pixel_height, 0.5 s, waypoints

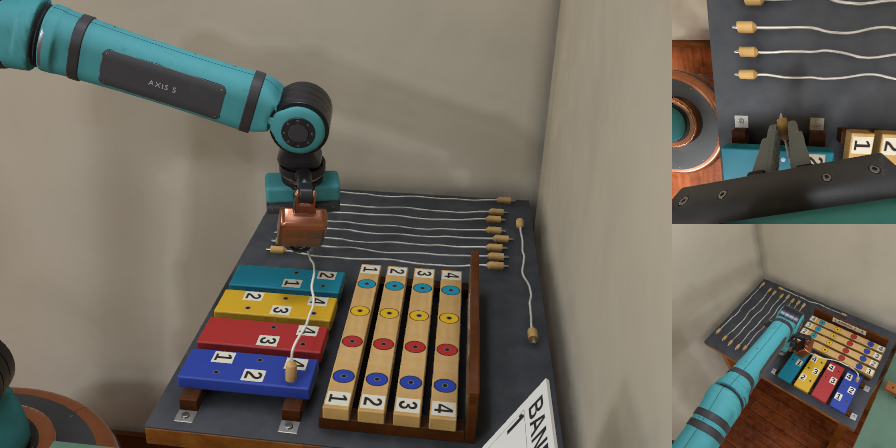R -54 579 1138, -2 98 17, 100 0 9, 13. Base. Camera 642, 0 43 90, 100 0 0

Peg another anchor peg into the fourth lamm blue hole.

R316220120481502499487 B500500500
